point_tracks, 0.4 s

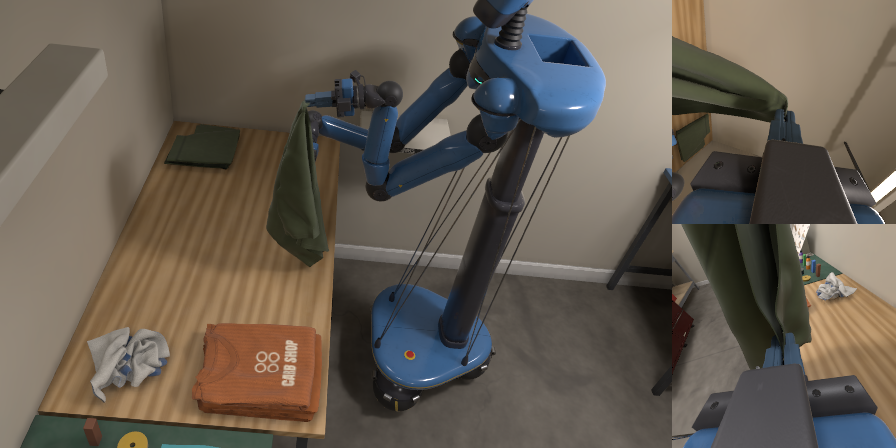R -133 -164 1884, -23 86 -45, -97 -21 9, 7. L -73 -347 1603, -100 6 5, -8 -71 -70, 3. Base. Camera 1479, 10 -74 -66
0: (304.1, 144.0, 1.938)
1: (298.7, 174.1, 1.883)
2: (290.8, 172.4, 1.885)
10: (351.6, 96.4, 1.597)
11: (308.5, 96.0, 1.595)
12: (309.4, 103.1, 1.611)
base: (0.000, 0.000, 0.000)

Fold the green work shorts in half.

0: (304.9, 143.9, 1.936)
1: (299.2, 173.9, 1.881)
2: (291.9, 172.3, 1.884)
10: (352.9, 96.3, 1.595)
11: (309.7, 95.5, 1.592)
12: (310.7, 103.1, 1.609)
